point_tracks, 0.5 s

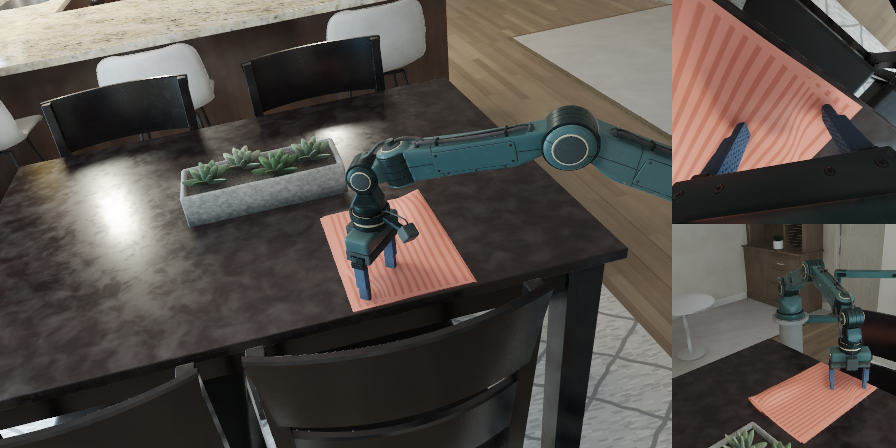R 77 97 1119, 14 82 55, -52 53 -67, 86. Camera 1632, -14 -83 -55
0: (370.3, 222.1, 1.053)
1: (390.8, 259.8, 1.154)
2: (363.1, 294.0, 1.084)

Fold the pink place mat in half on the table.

0: (369.7, 224.8, 1.052)
1: (391.9, 260.6, 1.157)
2: (360.4, 298.8, 1.079)
